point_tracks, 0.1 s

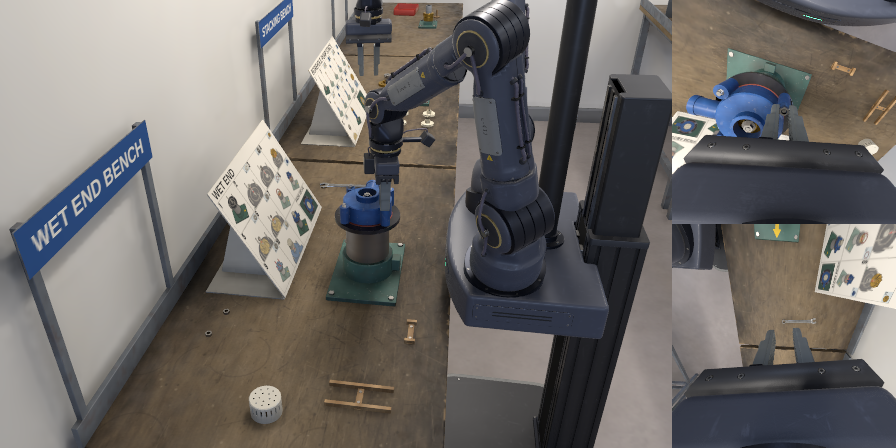R 82 -387 1567, 3 86 52, -100 1 5, 25. L 105 -46 1349, 2 85 52, 1 52 -85, 12. Base. Camera 888, -3 -85 -52
0: (367.4, 20.3, 1.505)
1: (376.7, 69.0, 1.566)
2: (358.8, 69.4, 1.568)
10: (384.6, 151.1, 1.287)
11: (384.2, 205.4, 1.336)
12: (383.0, 198.1, 1.363)
base: (0.000, 0.000, 0.000)

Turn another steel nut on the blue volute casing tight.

0: (367.5, 20.3, 1.505)
1: (376.7, 69.0, 1.565)
2: (358.8, 69.4, 1.567)
10: (384.9, 150.9, 1.286)
11: (381.2, 204.7, 1.337)
12: (387.1, 198.8, 1.359)
